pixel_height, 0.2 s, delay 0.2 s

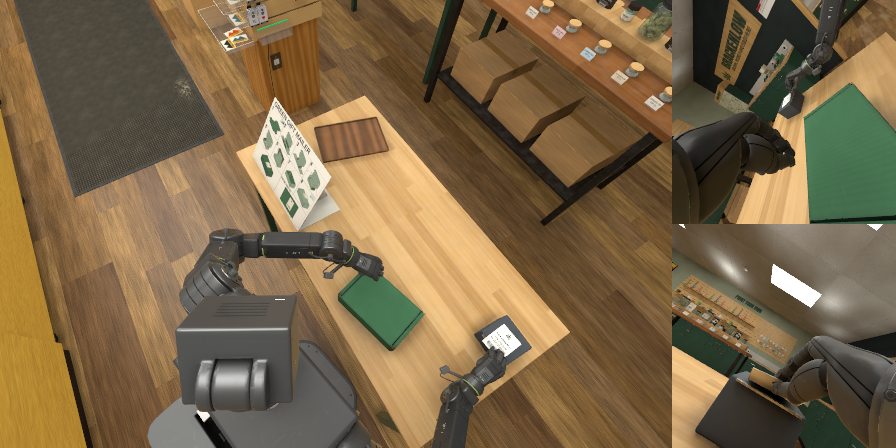R 503 1121 120, 57 55 61, 50 -82 27, 0, tips 13 34 104, 18 41 105, 4 44 104, -11 42 101, -23 40 91. L 134 1049 334, 31 95 4, -87 27 40, 0, tips 13 -38 105, 18 -46 106, 3 -42 105, -11 -42 102, -23 -44 92. Base. Camera 1219, 1 90 44, 100 -1 0

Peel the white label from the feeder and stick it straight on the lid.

R501346144500500500500t502514495i499494497m500498499r500499500l500500500 L372275170500500500501t500496499i500502499m500501500r500500500l500500500 B500500500
